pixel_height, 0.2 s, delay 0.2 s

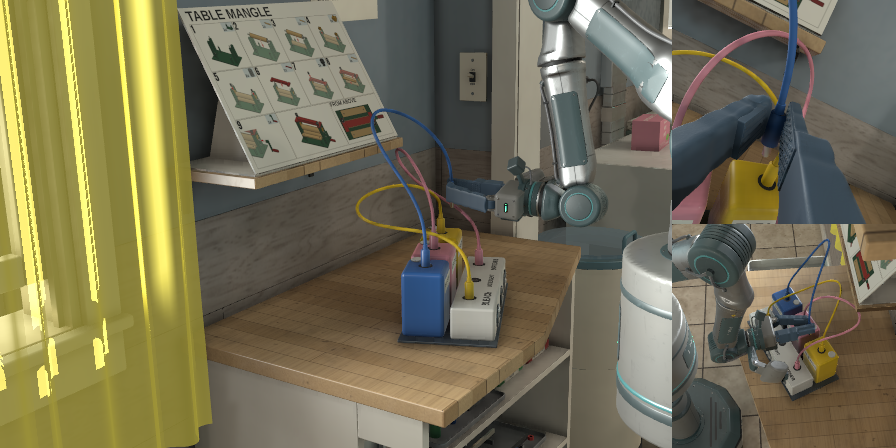R 209 373 1675, -88 -5 48, 48 -14 87, 13. Base. Camera 596, -1 25 97, 100 4 0

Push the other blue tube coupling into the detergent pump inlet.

R470231151485453499487 B500500500
